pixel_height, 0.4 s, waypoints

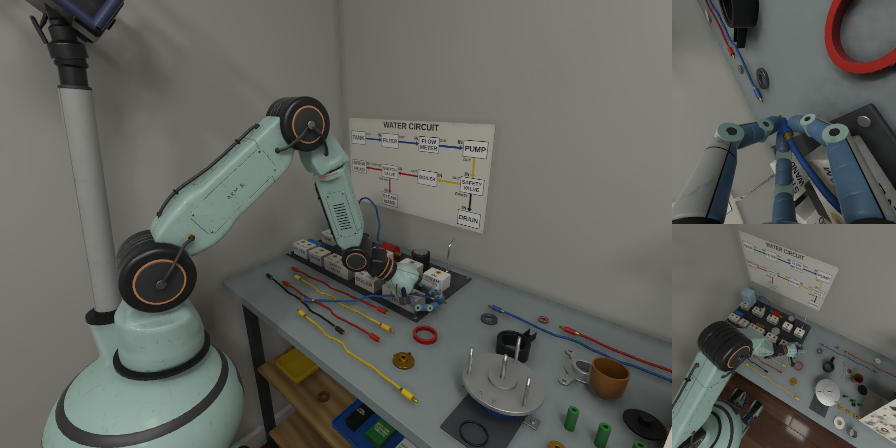R 236 542 782, 81 58 -1, -47 66 59, 8, tips 0 -12 146, 11 7 147, -9 5 146. Base. Camera 590, -2 38 93, 100 5 0

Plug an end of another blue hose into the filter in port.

R431284086478500498492t500514492i480488487m518490488 B500500500
